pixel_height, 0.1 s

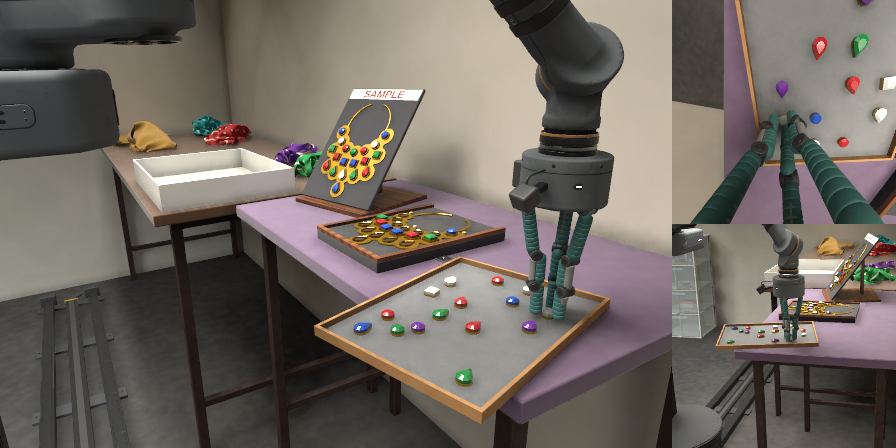R 269 301 587, -1 100 0, -99 -1 13, 16. Camera 325, -1 30 95, 100 3 0

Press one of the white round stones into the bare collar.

R548290041500500500494
